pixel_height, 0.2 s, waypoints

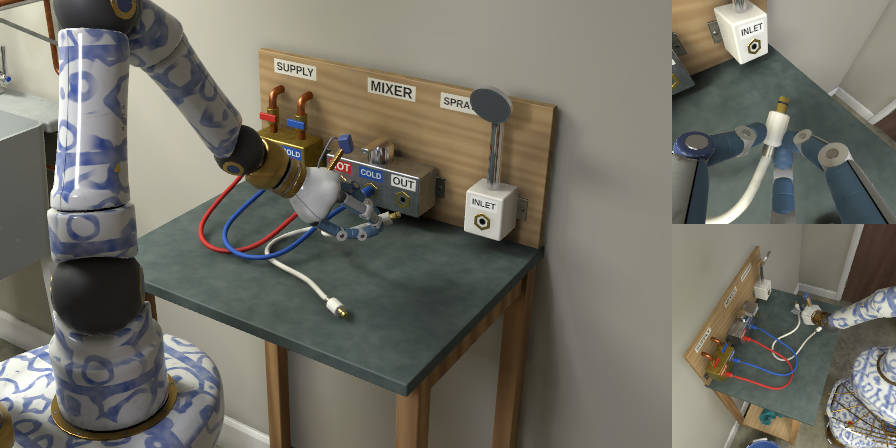R 54 653 1266, 79 59 17, -4 34 -94, 8, tips 0 -25 145, 5 2 147, -5 2 147. Base. Camera 763, 0 46 89, 100 1 0

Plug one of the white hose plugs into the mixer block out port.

R372223108493482502540t500535479i458477450m542477451 B500500500
